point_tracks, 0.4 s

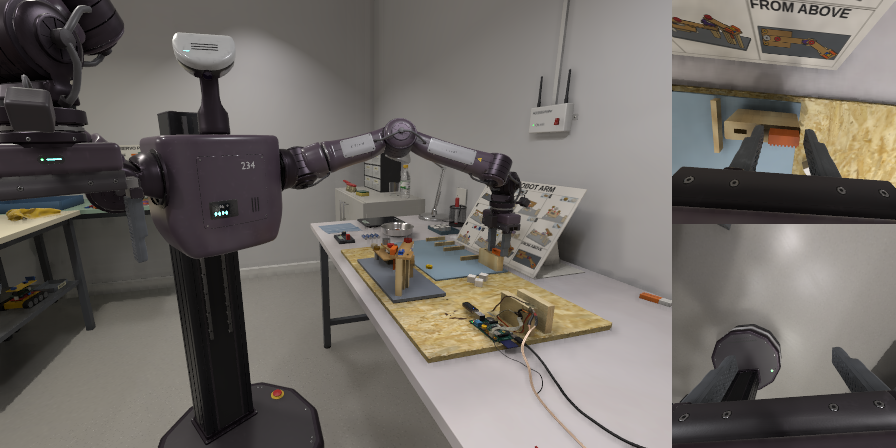R -271 41 340, 3 97 23, -73 18 -66, 110. L 503 80 1021, 3 97 24, 23 22 -95, 46. Base. Camera 410, -3 -97 -23
0: (45.9, 143.7, 0.312)
1: (143.0, 248.7, 0.382)
2: (-17.6, 281.4, 0.297)
10: (500.3, 210.9, 0.993)
11: (504.4, 252.0, 0.990)
12: (489.7, 245.7, 1.053)
base: (0.000, 0.000, 0.000)

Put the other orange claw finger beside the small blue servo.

0: (45.7, 143.7, 0.312)
1: (142.9, 248.6, 0.382)
2: (-17.7, 281.5, 0.297)
10: (500.2, 211.0, 0.993)
11: (499.5, 250.0, 1.009)
12: (493.8, 247.6, 1.034)
